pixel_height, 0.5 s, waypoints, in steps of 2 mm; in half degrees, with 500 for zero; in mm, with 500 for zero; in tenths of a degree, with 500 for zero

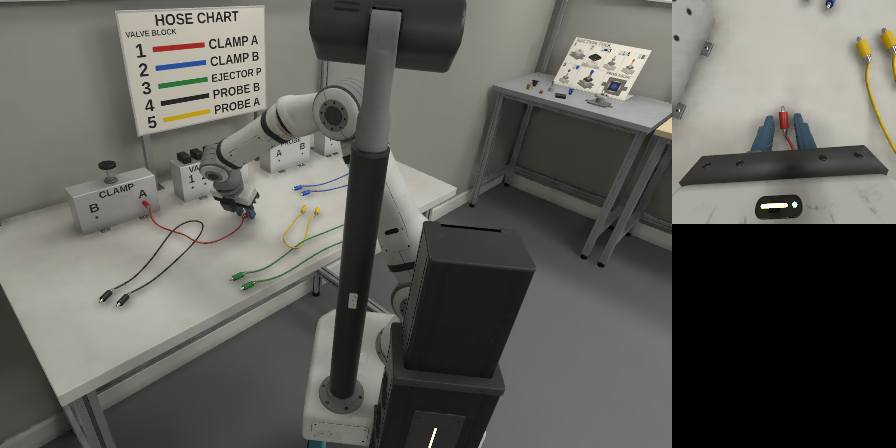R -204 638 1028, 18 87 47, 93 1 -36, 28. Base. Camera 1513, 4 54 84, 100 -7 0

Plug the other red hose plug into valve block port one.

R245212437500501500472 B500500500
